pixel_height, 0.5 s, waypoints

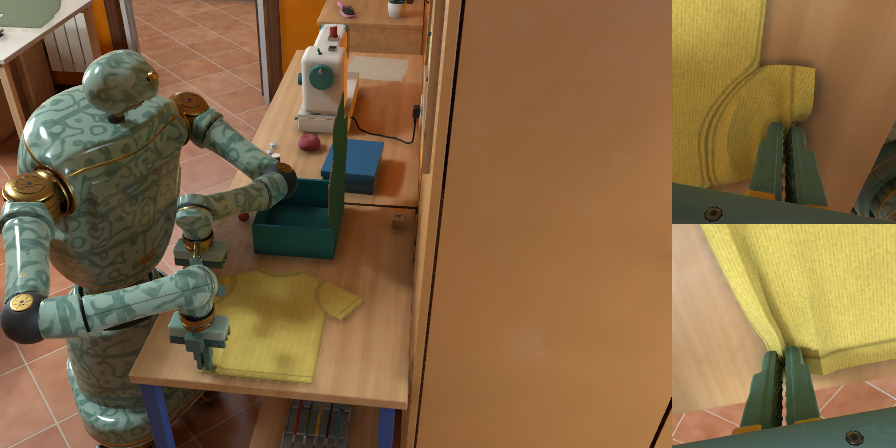R -274 1010 937, -2 100 1, 99 2 -12, 5. L -311 1005 1175, -1 100 0, -99 -1 12, 5. Base. Camera 1026, 0 58 82, 100 0 0

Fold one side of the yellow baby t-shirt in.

R206357029501500513502 L212270067501501508502 B500500500
